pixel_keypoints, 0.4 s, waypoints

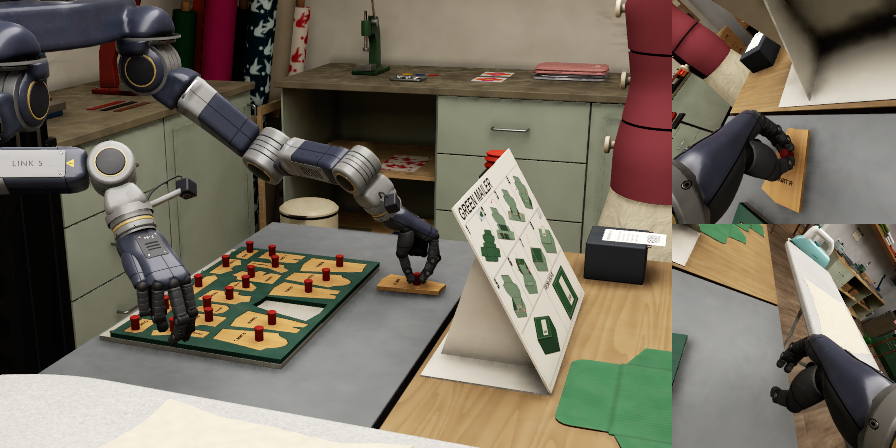R -229 144 1266, 1 96 29, 63 22 -74, 30, tips 15 24 124, 24 69 125, 6 69 125, -10 40 66, -22 39 60. L 151 95 1701, 1 96 29, -95 10 -30, 7, tips 15 -35 124, 24 -54 125, 6 -59 125, -10 -40 63, -22 -40 57. Base. Camera 612, -1 -96 -29

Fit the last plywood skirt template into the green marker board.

R330530501325645502345662499t500500500i500500500m500500500r500500500l500500500 L564455485558549488568550482t500497500i500501499m500502499r500500500l500500500 B500500500
